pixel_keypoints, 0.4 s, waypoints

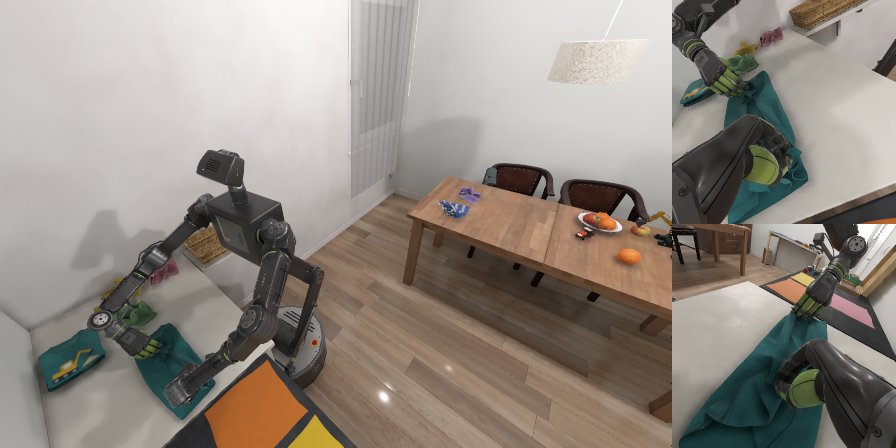R -725 493 1027, 24 63 73, 85 24 -48, 0, tips 16 42 122, 20 56 125, 5 54 124, -12 50 122, -28 52 109. L -485 567 930, 19 67 72, 79 33 -52, 0, tips 18 -46 120, 21 -61 125, 4 -59 125, -13 -55 121, -28 -56 109. Base. Camera 1774, -4 -81 -58

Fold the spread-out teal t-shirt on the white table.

R297668500320678500322682500t501510496i500490497m500497499r500500500l500501500 L348715500370730500367725500t501485493i499516494m500507497r500501500l500499500
